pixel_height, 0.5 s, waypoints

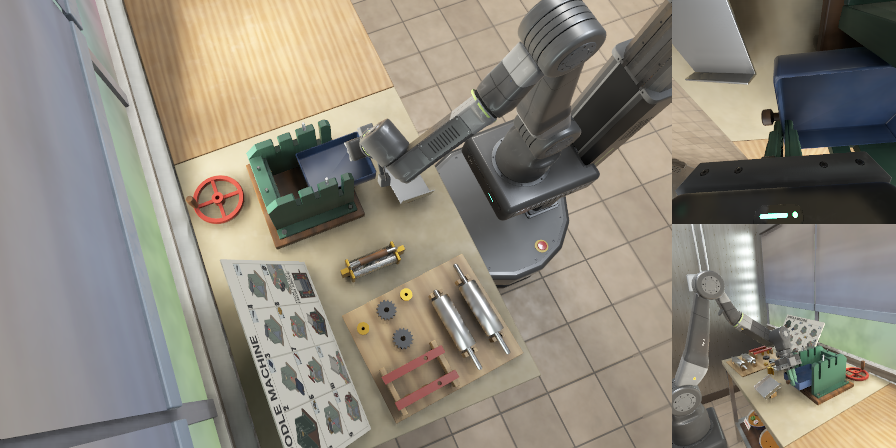R 34 1058 561, -17 88 44, -93 0 -36, 3. Base. Camera 1144, -3 95 31, 100 3 0

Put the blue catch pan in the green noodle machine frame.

R360153045499500500497
